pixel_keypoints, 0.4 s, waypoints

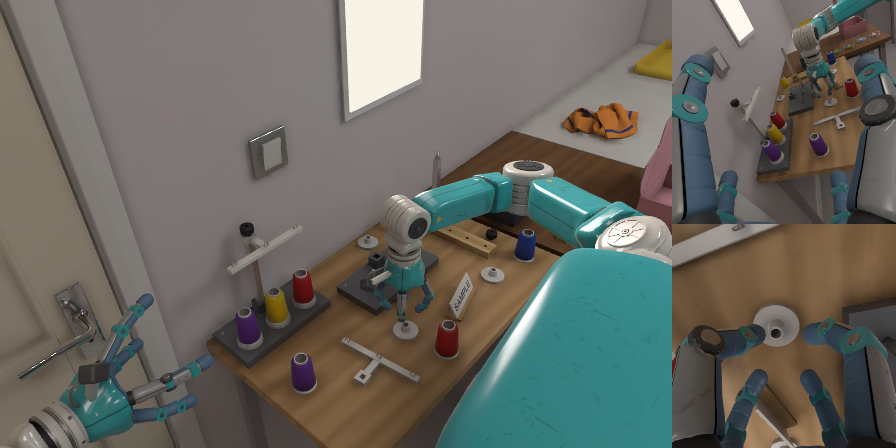R 134 163 1060, 6 80 59, 18 -59 79, 44, tips 0 -29 123, 29 0 123, 0 29 123, -29 0 123. L -207 159 655, 57 -41 71, 77 -1 -63, 126, tips 0 73 123, 73 0 123, 0 -73 123, -73 0 123. Base. Camera 821, -5 -81 -58

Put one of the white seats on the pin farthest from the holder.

R568567507565654503570617507t500500500i500500499m500501500r500500500 L242789500368705500300680500 B500500500
